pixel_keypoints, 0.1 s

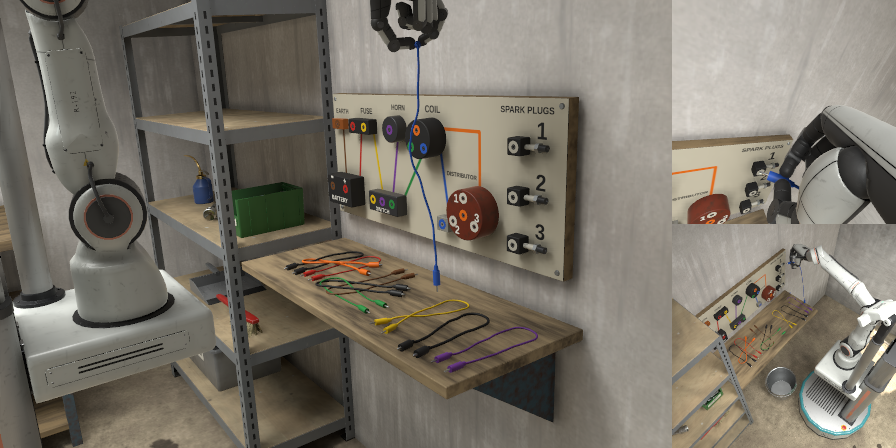R 157 -332 1146, 33 80 50, 94 -25 -24, 0, tips 25 53 155, 26 78 157, 9 64 89, -15 61 79, -31 59 72. Base. Camera 1315, -7 -96 -26

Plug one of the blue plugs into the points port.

R556145500569239499580234499t503524486i505477485m500500500r500501500l501500500 B500500500
